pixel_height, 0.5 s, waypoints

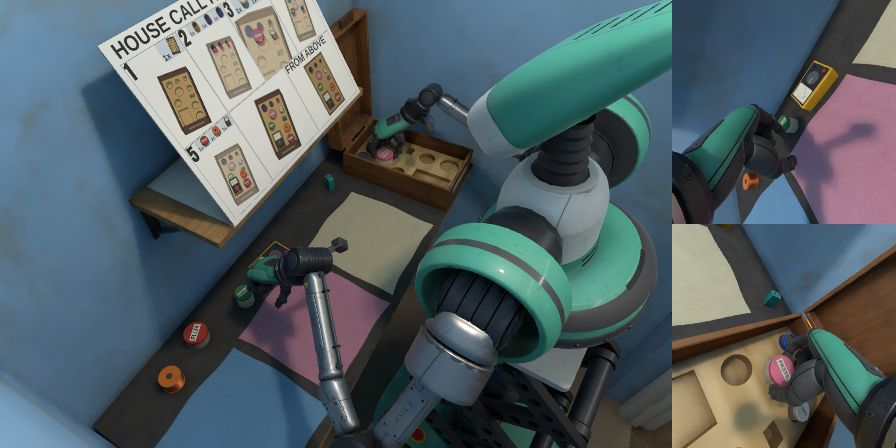R 120 860 1007, -3 100 6, -100 -3 -4, 30, tips 16 16 124, 15 77 126, 7 45 62, -10 43 56, -22 42 51. L -160 826 512, -19 96 -18, 69 -1 -73, 18, tips 15 -24 124, 15 -70 125, 6 -43 74, -10 -40 66, -21 -39 60. Base. Camera 912, -2 76 65, 100 3 0

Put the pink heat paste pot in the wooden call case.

R384154050500500500507t500495500i500504500m500500508r500499505l500499504 L270294086500500500501t500500500i500500500m500500499r500500499l500499499 B500500500
